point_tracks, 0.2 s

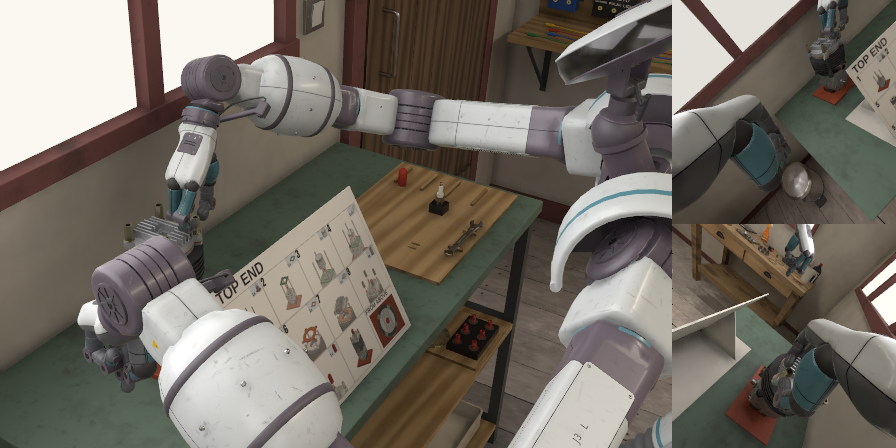R -243 1 1517, -4 87 48, -33 44 -83, 8, tips 24 38 134, 26 79 135, 9 54 92. L -269 202 1114, -3 86 51, 67 40 -63, 0, tips 29 -55 100, 26 -61 154, 8 -55 93. Base. Camera 1038, 3 -86 -51
0: (192.0, 160.4, 1.459)
1: (198.5, 219.8, 1.529)
2: (190.8, 227.1, 1.506)
3: (0.024, 0.038, 0.134)
4: (0.026, 0.079, 0.135)
5: (0.009, 0.054, 0.092)
10: (114.5, 304.9, 1.053)
11: (127.6, 385.7, 1.108)
12: (119.5, 377.7, 1.120)
13: (0.029, -0.055, 0.100)
14: (0.026, -0.061, 0.154)
15: (0.008, -0.055, 0.093)
base: (0.000, 0.000, 0.000)

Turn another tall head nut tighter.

0: (190.1, 159.6, 1.455)
1: (196.6, 219.2, 1.525)
2: (189.4, 226.7, 1.501)
3: (0.024, 0.037, 0.133)
5: (0.009, 0.055, 0.092)
10: (114.7, 304.8, 1.053)
11: (127.8, 385.6, 1.108)
12: (119.7, 377.5, 1.120)
13: (0.030, -0.055, 0.100)
14: (0.026, -0.060, 0.154)
